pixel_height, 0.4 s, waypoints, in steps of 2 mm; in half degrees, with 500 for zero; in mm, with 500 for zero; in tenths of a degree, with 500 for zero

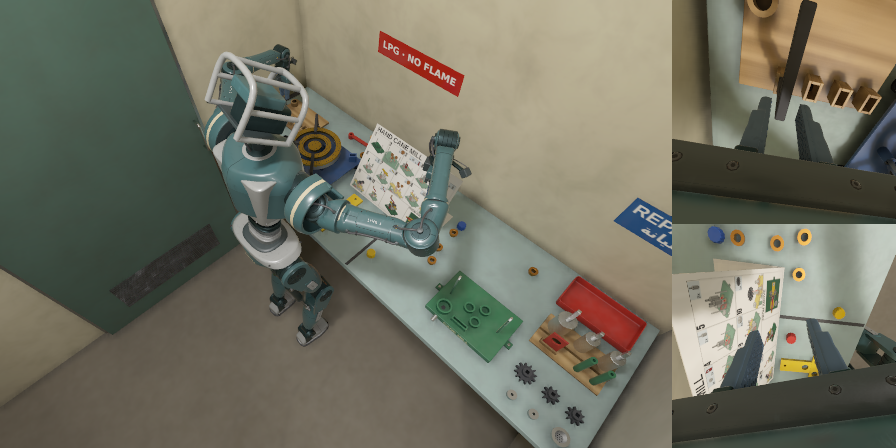R 301 980 799, 1 100 0, -46 0 -89, 46. L -267 1167 1534, -5 100 -5, 69 0 -73, 27. Base. Camera 2153, -1 83 56, 100 2 0

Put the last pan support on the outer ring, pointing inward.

R432186587 L285098479500500500504 B500500500
